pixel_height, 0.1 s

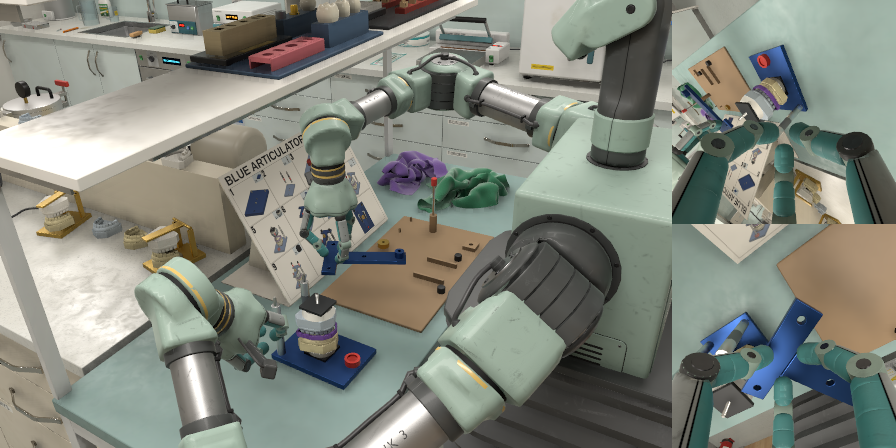R -37 602 991, 1 100 0, 100 -1 -10, 27, tips 0 -19 144, 19 11 145, -20 11 145. L -139 578 716, 27 75 61, -31 67 -68, 12, tips 0 14 147, 12 -7 146, -12 -7 147. Base. Camera 763, -3 48 88, 100 6 0

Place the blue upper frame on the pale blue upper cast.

R316254174500524500485t500504499i491495496m509496496 L264336185500500500501t500501500i500500500m500500500 B500500500
